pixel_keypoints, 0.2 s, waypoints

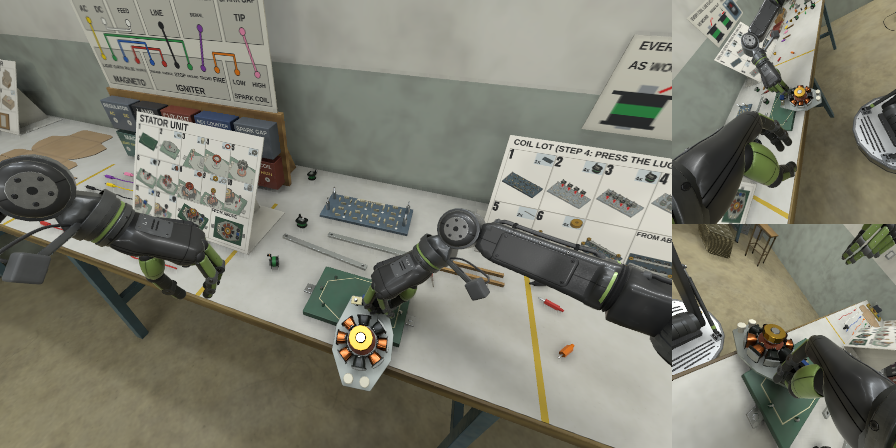R 106 175 599, -1 75 66, -99 10 -13, 0, tips 13 57 117, 21 43 123, 7 65 124, -10 40 59, -21 40 53. L -218 100 457, -1 76 65, -96 17 -21, 24, tips 15 -27 124, 24 -66 125, 6 -66 126, -10 -41 66, -21 -39 60. Base. Head 6 41. Camera 1382, 0 -75 -66

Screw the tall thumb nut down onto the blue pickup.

R561570503557625504548627505t504496501i499499499m499495498r499501500l500500501 L329509500340600499374591501t500501500r500500499l500500500 B500500499 E501500
